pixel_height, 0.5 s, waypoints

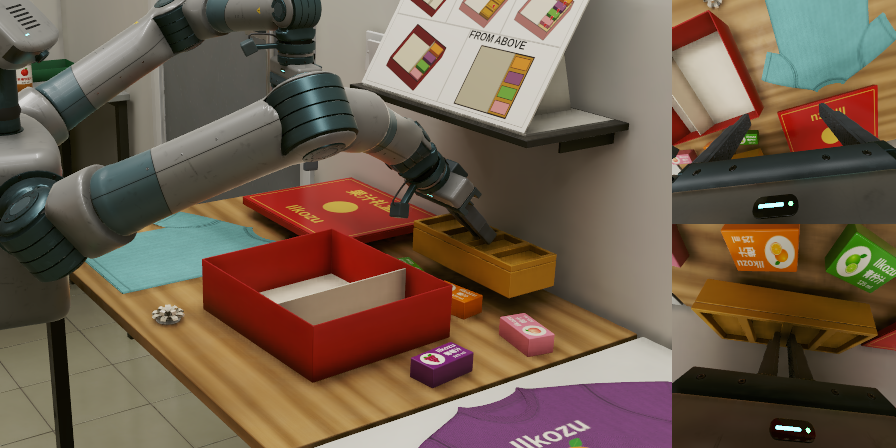R 267 610 1692, 59 71 39, -55 0 83, 14. L -65 502 1797, 0 100 0, -43 0 90, 128. Base. Camera 714, 1 33 94, 100 -2 0

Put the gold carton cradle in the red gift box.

R417209175501521500495 L294152212500500500500
